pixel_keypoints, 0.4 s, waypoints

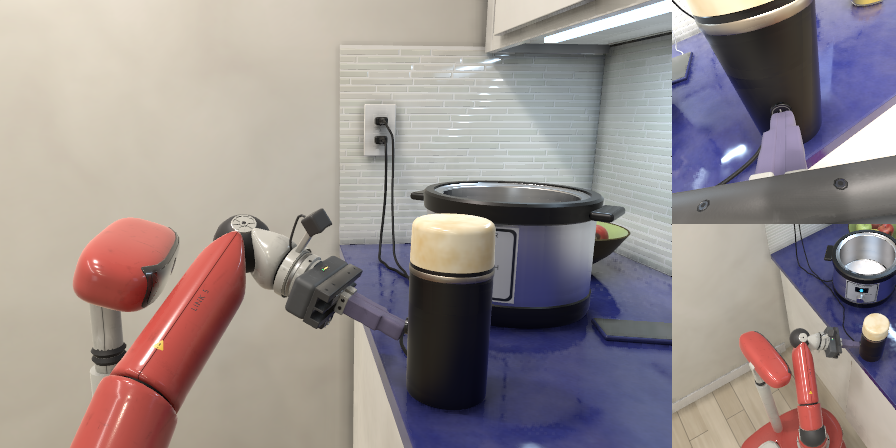R 70 123 627, 86 44 -27, -38 19 -90, 0. Camera 1234, 0 -98 -20

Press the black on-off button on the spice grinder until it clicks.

R459564542547615581528645504
